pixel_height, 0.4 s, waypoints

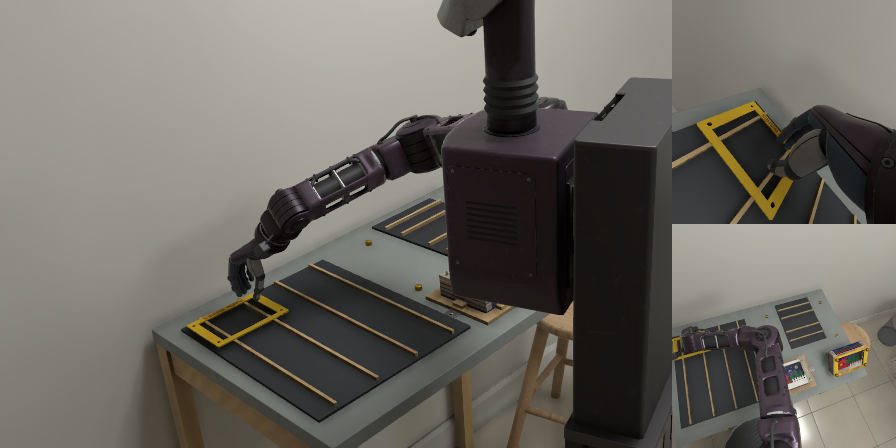R -249 769 1397, -8 99 -6, -84 -4 54, 23, tips 13 21 105, 17 57 105, 3 57 105, -11 58 103, -23 59 92. Base. Camera 834, -5 42 91, 99 11 0

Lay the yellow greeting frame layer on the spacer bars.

R217295049501536502501t500500500i500500500m500500500r500501500l500500500 B500500500
